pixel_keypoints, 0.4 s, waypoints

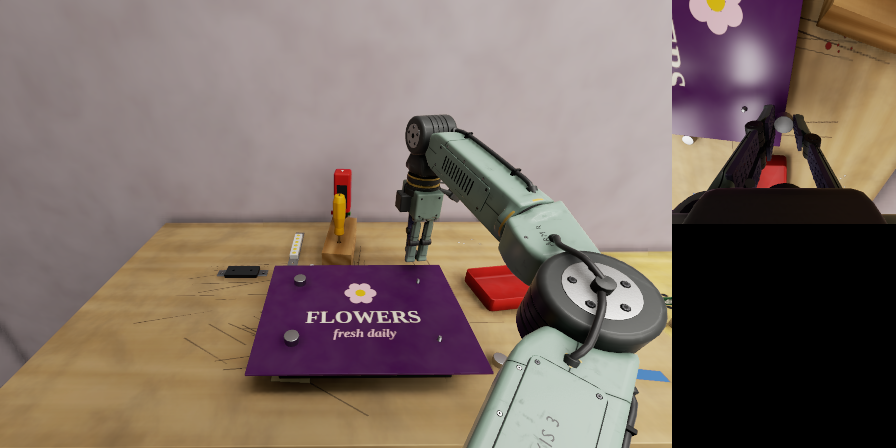R 168 55 672, -1 88 48, -14 -47 87, 23. Base. Camera 478, 0 -88 -48

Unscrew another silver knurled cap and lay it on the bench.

R579454538570531548575522525 B499500500
